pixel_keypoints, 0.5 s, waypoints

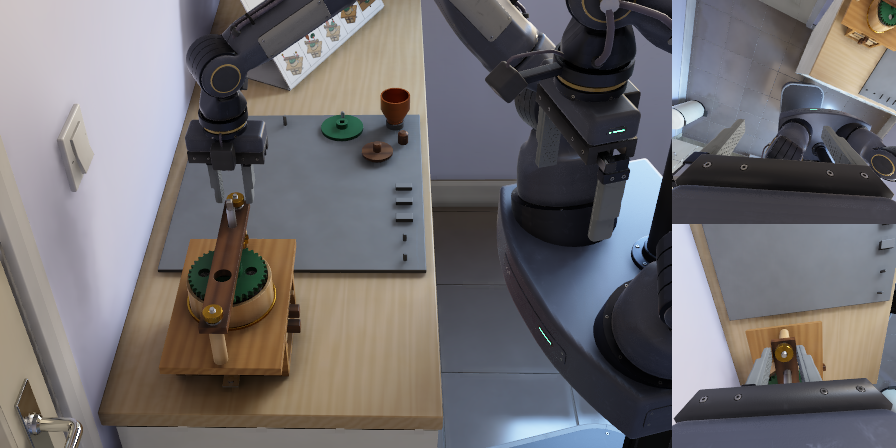R -154 -46 1414, 4 76 65, 100 2 -9, 35. L 232 -34 917, 4 76 65, -25 -62 74, 110. Base. Camera 1070, -4 -76 -65

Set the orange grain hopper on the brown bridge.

R426291535404397526461382540 L752291500707391500765509500 B500500500
